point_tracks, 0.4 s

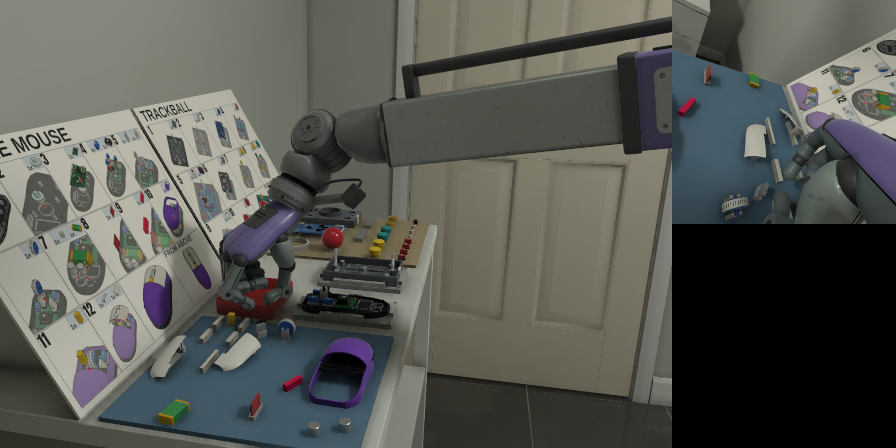R -98 108 785, 0 96 29, -81 17 -56, 1, tips 18 33 104, 18 62 105, 7 36 86, -9 32 79, -18 32 70. Base. Camera 371, 1 -96 -29
0: (254.2, 217.1, 0.750)
1: (264.8, 306.0, 0.791)
2: (250.2, 310.1, 0.779)
3: (0.018, 0.033, 0.104)
4: (0.018, 0.062, 0.105)
5: (0.007, 0.036, 0.086)
6: (-0.009, 0.032, 0.079)
7: (-0.018, 0.032, 0.070)
base: (0.000, 0.000, 0.000)

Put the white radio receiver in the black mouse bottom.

0: (253.6, 219.9, 0.749)
1: (264.0, 308.8, 0.790)
2: (249.5, 313.0, 0.778)
6: (-0.009, 0.032, 0.078)
